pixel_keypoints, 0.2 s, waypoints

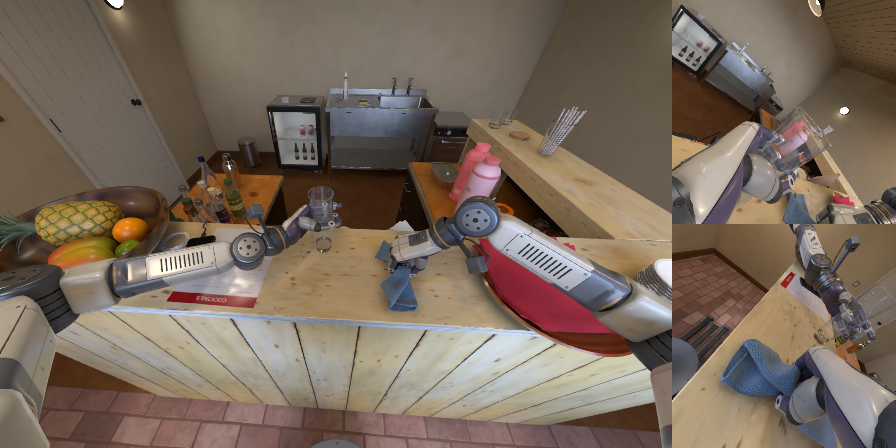R 163 128 558, 0 74 67, -99 -10 11, 0, tips 15 36 122, 16 57 124, 7 45 63, -10 42 56, -22 41 51. L 2 -13 569, 100 4 6, 2 67 -74, 27, tips 16 -32 122, 21 -95 127, 4 -54 124, -12 -73 122, -28 -77 109. Base. Head 2 42. Camera 1583, 0 -74 -67

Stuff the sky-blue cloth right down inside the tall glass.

R575527504568577503560575503t502515495i502487495m500500500r500501500l500500500 L453488501500497511500485491t502487497i500504500m500503499r500500500l500500500 B500500500
